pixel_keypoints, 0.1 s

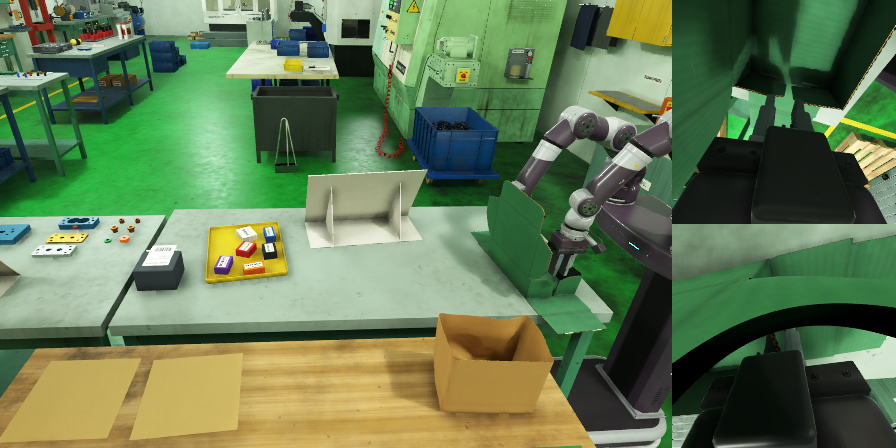R 618 89 1558, 7 86 50, -16 -49 86, 7. L 658 137 1297, -8 87 49, 98 -2 20, 26. Base. Camera 1695, 2 -87 -49

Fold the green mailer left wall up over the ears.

R675495503672541506671537500 L742525474733576476723579474 B500500500
